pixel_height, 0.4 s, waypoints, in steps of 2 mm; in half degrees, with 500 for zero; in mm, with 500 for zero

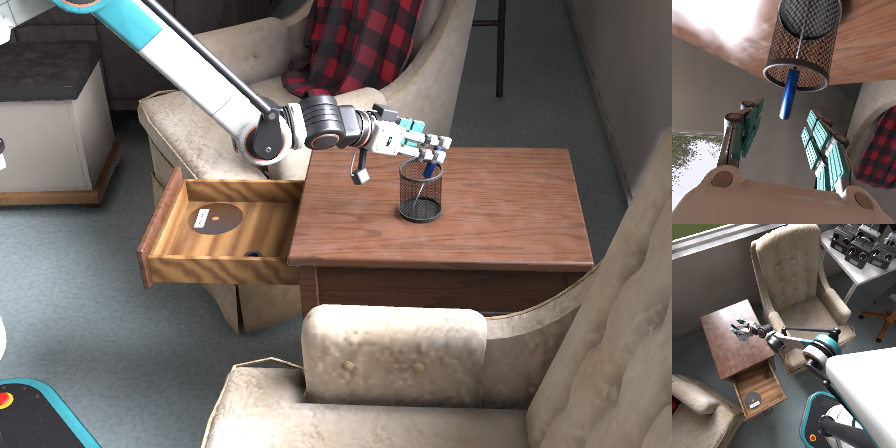R 127 837 1473, 74 46 50, -56 0 83, 66. Camera 1582, -3 57 82, 100 5 0

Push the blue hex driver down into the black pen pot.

R402126396
